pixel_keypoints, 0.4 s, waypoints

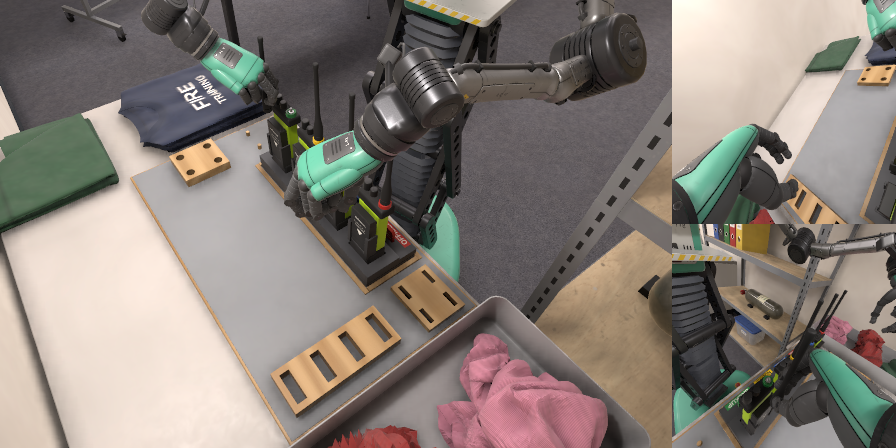R -138 -251 879, 23 35 91, 84 39 -37, 8, tips 15 34 124, 23 58 125, 6 57 126, -10 42 56, -22 41 51. L -13 -25 622, -1 61 80, 99 -8 7, 30, tips 15 -24 124, 24 -69 126, 7 -69 125, -10 -40 66, -22 -39 59. Base. Camera 786, 0 -62 -79

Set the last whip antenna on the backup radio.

R434232484446295487455296495t501510497i499495498m500491495r500501499l500500500 L489373500508469500472473500t500500500i500499500m500500500r500500500l500500500 B500500500
